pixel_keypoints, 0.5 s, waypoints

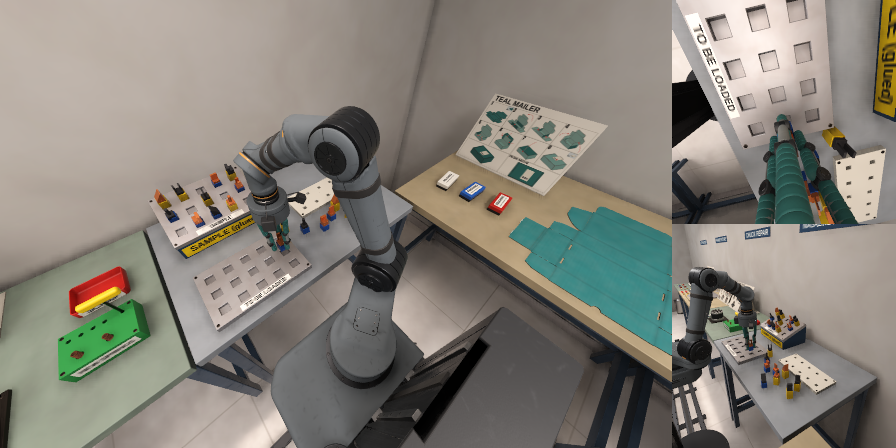R -177 62 714, -1 66 75, -94 -27 22, 30. Base. Camera 653, 0 -66 -75

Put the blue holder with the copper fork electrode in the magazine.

R439497534452536533441530529
